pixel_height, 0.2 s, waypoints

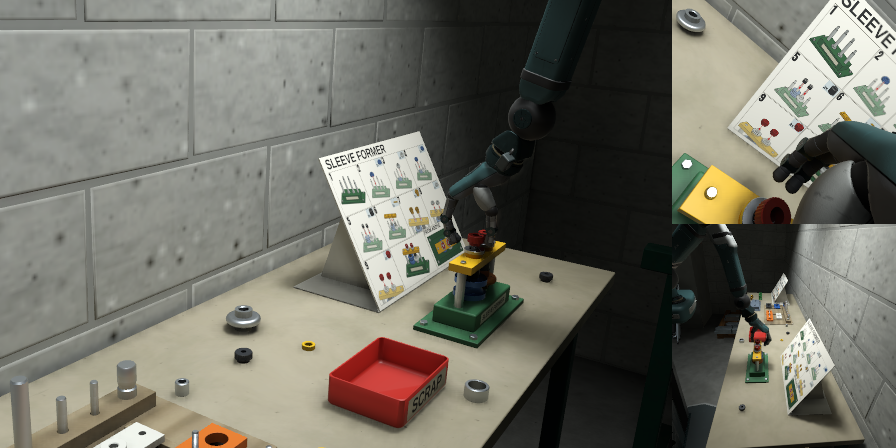R 264 398 1270, 14 98 -11, -77 17 62, 53, tips 15 13 125, 24 80 125, 6 81 125. Base. Camera 555, 2 29 96, 100 -6 0

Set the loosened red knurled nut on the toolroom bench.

R471236157502500502497t500503500i500497500m500497500 B500500500
